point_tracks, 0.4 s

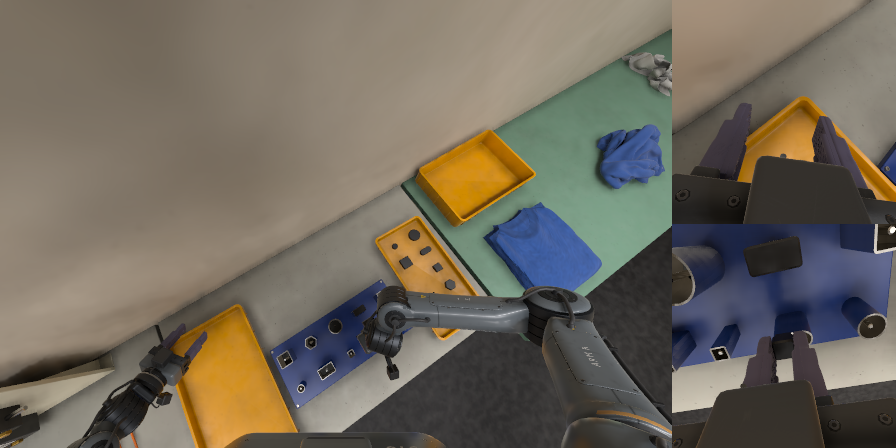R 107 327 780, 0 36 93, 86 -48 18, 19. L -405 310 739, 25 -47 85, 95 29 -11, 59. Base. Head 0 69. Camera 971, 0 -36 -93
0: (376.9, 334.5, 0.668)
1: (365.4, 336.5, 0.776)
2: (376.3, 329.3, 0.783)
10: (156.1, 373.9, 0.637)
11: (203.6, 337.7, 0.734)
12: (178.8, 328.3, 0.743)
base: (0.000, 0.000, 0.000)
head: (-0.001, 1.201)

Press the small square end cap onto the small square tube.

0: (356.3, 356.9, 0.653)
1: (350.2, 353.9, 0.763)
2: (356.0, 350.0, 0.767)
10: (156.1, 373.9, 0.637)
11: (203.6, 337.8, 0.734)
12: (178.8, 328.3, 0.743)
